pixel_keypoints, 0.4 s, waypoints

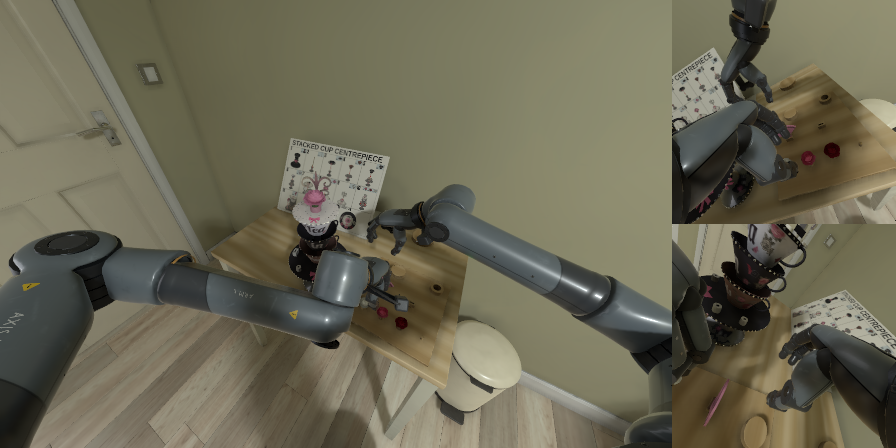R 133 55 629, -10 72 69, -74 -52 44, 54, tips 16 11 124, 27 82 125, 6 82 124, -13 40 67. L 98 163 517, 18 77 61, -39 62 -68, 37, tips 16 -20 123, 26 -73 124, 6 -74 125, -13 -40 67. Base. Head -6 39. Camera 1303, 0 -78 -62

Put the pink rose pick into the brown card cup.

R558479499558540496534516502t500500500i500500500m500500500r500500500 L543583600544642589547612586t500500500i500500500r500500500 B500500500
